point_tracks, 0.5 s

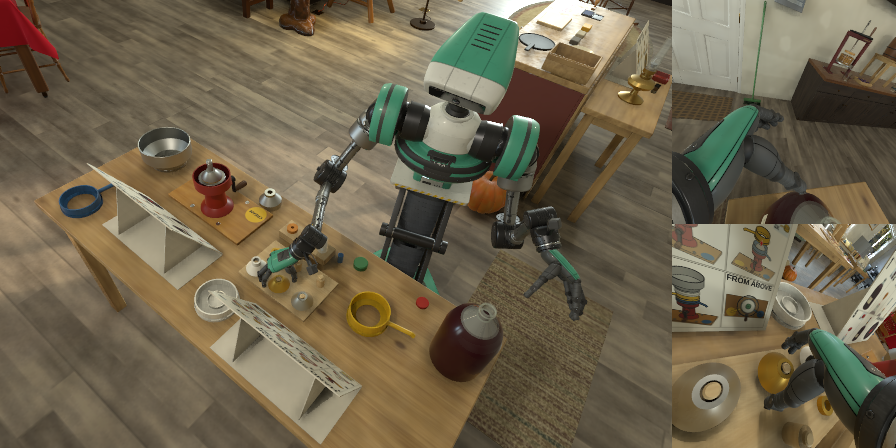R -186 186 1343, -11 66 74, -98 7 -21, 82, tips 15 -2 125, 23 96 125, 6 95 125, -10 40 66, -21 39 60. L 536 199 1020, -44 90 -5, -88 -41 26, 96, tips 15 12 123, 21 -106 124, 4 -106 125, -13 -107 122, -28 -104 102. Base. Camera 1182, 9 -66 -74
0: (278.4, 257.9, 1.254)
1: (293.8, 278.3, 1.353)
2: (262.3, 281.5, 1.332)
3: (0.015, -0.002, 0.125)
4: (0.023, 0.096, 0.125)
5: (0.006, 0.095, 0.125)
6: (-0.010, 0.040, 0.066)
7: (-0.021, 0.039, 0.060)
10: (570.3, 259.6, 1.026)
11: (527.5, 292.6, 1.035)
12: (574.6, 314.1, 1.005)
13: (0.015, 0.012, 0.123)
14: (0.021, -0.106, 0.124)
15: (0.004, -0.106, 0.125)
16: (-0.013, -0.107, 0.122)
17: (-0.028, -0.104, 0.102)
base: (0.000, 0.000, 0.000)

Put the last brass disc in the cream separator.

0: (278.5, 260.9, 1.267)
1: (293.7, 281.1, 1.366)
2: (262.6, 284.1, 1.345)
5: (0.006, 0.096, 0.126)
7: (-0.021, 0.040, 0.060)
10: (570.3, 259.5, 1.026)
11: (527.5, 292.5, 1.035)
12: (574.6, 314.0, 1.005)
